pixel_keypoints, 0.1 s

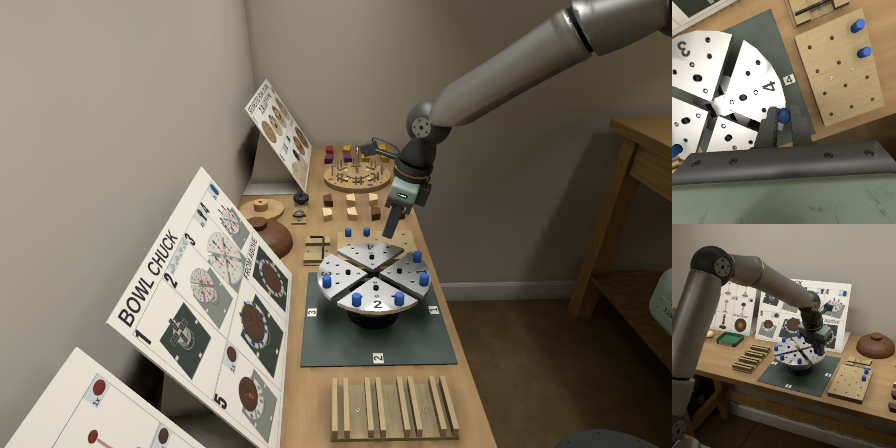R 107 9 835, -23 81 55, 28 -48 83, 15. Base. Camera 556, -2 -87 -50

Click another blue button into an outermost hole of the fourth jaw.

R571435497551518503553510489 B500500500
